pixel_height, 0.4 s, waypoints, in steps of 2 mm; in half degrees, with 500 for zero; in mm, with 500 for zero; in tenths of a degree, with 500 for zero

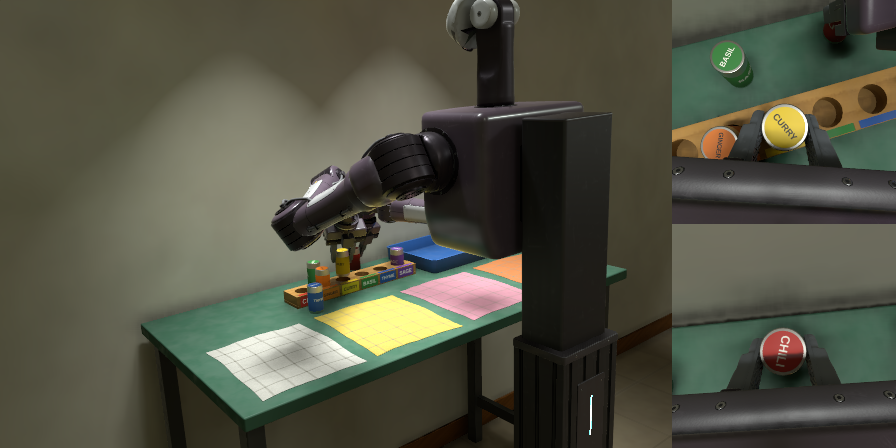R 21 537 1851, -27 87 41, 83 0 55, 39. L -14 490 1674, -12 86 49, 97 0 24, 39. Base. Camera 1412, -1 23 97, 100 6 0

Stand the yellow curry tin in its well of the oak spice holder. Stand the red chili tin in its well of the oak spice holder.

R352253437500500500494 L341257458500500500494 B500500500
